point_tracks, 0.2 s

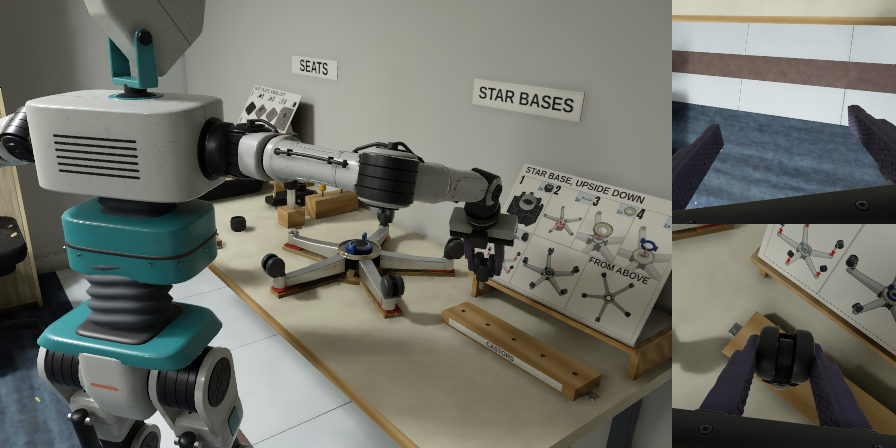R 333 94 1240, 23 64 74, 90 16 -41, 47. L -571 -37 1560, 5 72 69, 75 43 -50, 128. Base. Camera 692, 1 -94 -35
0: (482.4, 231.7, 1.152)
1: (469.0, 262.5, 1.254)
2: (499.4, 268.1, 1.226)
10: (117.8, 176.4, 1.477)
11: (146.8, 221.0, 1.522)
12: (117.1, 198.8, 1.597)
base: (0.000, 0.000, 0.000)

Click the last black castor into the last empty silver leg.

0: (462.2, 224.8, 1.191)
1: (448.1, 255.2, 1.291)
2: (473.5, 258.3, 1.276)
10: (117.8, 176.4, 1.477)
11: (146.8, 221.0, 1.523)
12: (117.1, 198.9, 1.597)
